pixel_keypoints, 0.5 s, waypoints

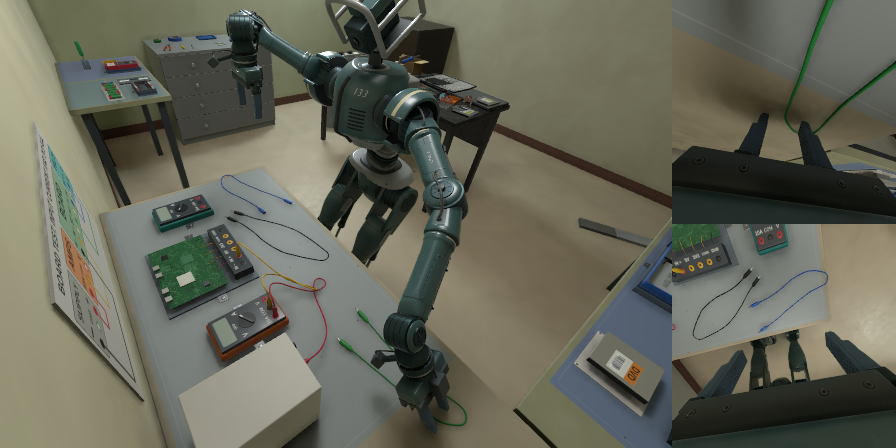R -263 -358 962, -6 75 66, -57 -57 59, 110. L 202 381 628, 37 88 28, 65 -46 61, 43. Base. Camera 709, 6 -75 -66

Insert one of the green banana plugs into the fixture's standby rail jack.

L582708484608757488592800482 B500500500
